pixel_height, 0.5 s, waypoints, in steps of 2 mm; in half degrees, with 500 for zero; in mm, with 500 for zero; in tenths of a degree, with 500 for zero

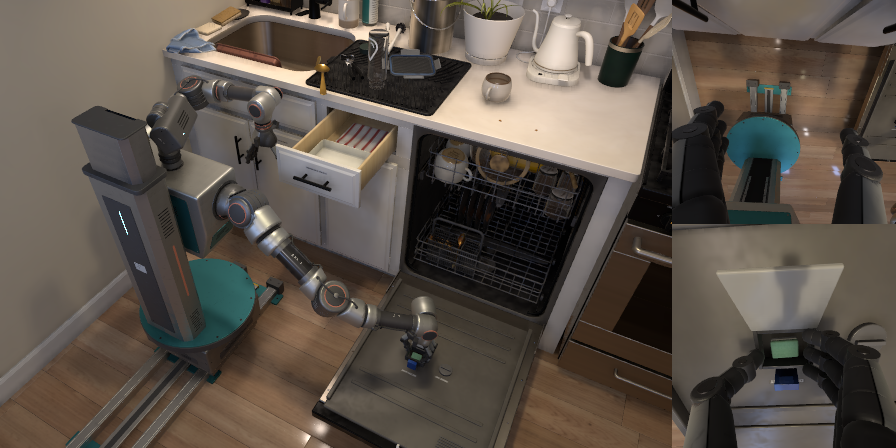R 273 1603 1085, 0 100 0, 89 0 -46, 45, tips 0 -33 145, 23 29 145, 0 30 147, -23 29 146. L -266 1140 1600, 0 100 0, 87 0 -49, 126, tips 0 76 145, 23 -74 147, 0 -74 147, -23 -74 147. Base. Camera 1801, -1 67 74, 100 1 0

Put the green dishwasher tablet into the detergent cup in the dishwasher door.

R420337125500499500474t500518497i500490500m500487498r500489500 L267161331 B500500500
